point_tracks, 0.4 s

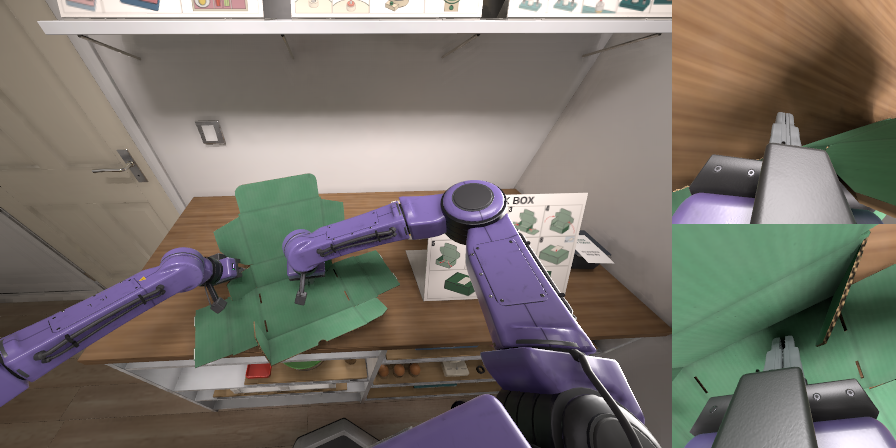R -82 165 676, -4 52 86, 99 -10 10, 6. L -278 150 671, 23 25 94, 94 -32 -15, 0. Base. Head -18 43. Camera 608, 0 -73 -68
0: (304.7, 263.5, 0.573)
1: (303.4, 278.4, 0.674)
2: (312.0, 277.3, 0.677)
10: (212.1, 270.9, 0.558)
11: (245.1, 272.1, 0.669)
12: (239.2, 274.0, 0.672)
base: (0.000, 0.000, 0.000)
head: (-0.316, 0.749)

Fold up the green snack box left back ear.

0: (304.5, 263.1, 0.573)
1: (304.2, 278.2, 0.675)
2: (310.8, 277.4, 0.677)
10: (201.1, 280.0, 0.503)
11: (240.4, 279.1, 0.618)
12: (218.9, 283.4, 0.619)
